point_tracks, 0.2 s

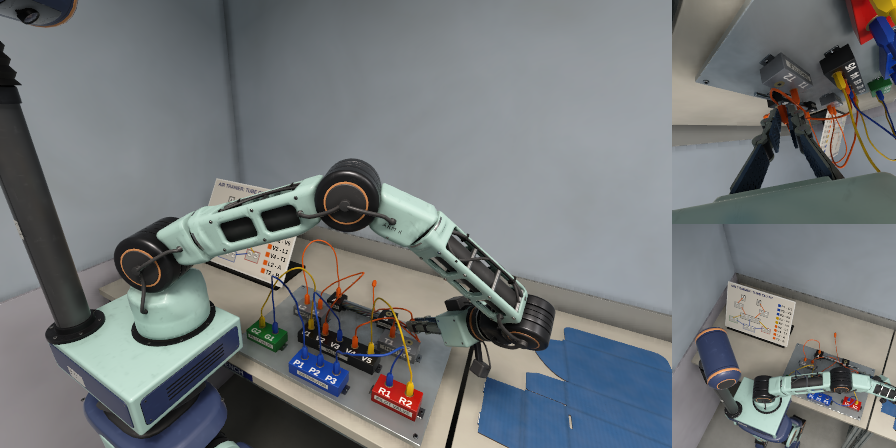R 193 237 755, -41 29 87, -86 19 -47, 13. Base. Camera 617, 2 -92 -39
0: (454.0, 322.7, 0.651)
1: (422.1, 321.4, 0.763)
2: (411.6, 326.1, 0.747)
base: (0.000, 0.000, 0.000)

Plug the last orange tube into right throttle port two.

0: (453.7, 327.3, 0.652)
1: (420.5, 326.0, 0.761)
2: (412.1, 329.9, 0.749)
